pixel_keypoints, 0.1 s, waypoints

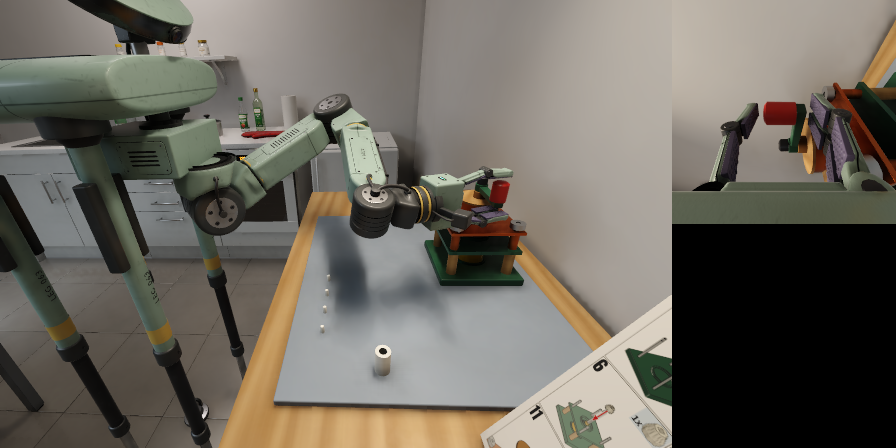R 295 -55 559, 96 -14 23, 2 89 46, 65. Base. Camera 429, -4 -89 -45

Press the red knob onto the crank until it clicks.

R597460484661421494648487491 B500500501
